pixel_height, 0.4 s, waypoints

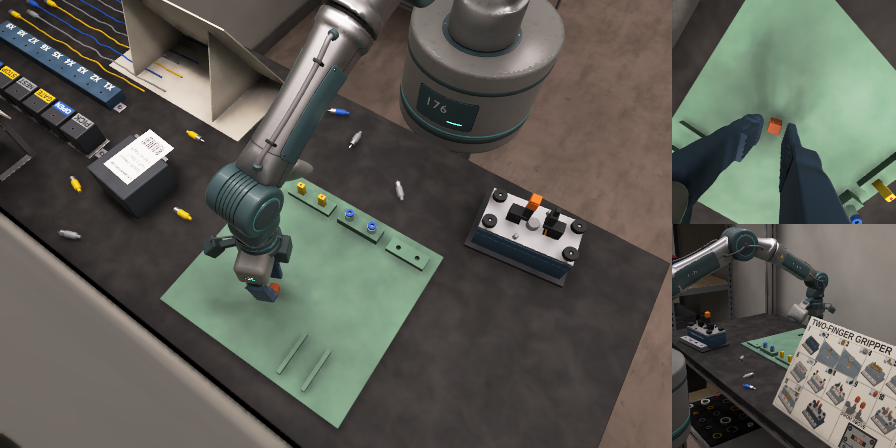R -121 757 320, 1 100 0, 18 0 98, 27. Base. Camera 810, -1 87 49, 100 1 0

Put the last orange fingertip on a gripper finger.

R273277047500502500500 B500500500
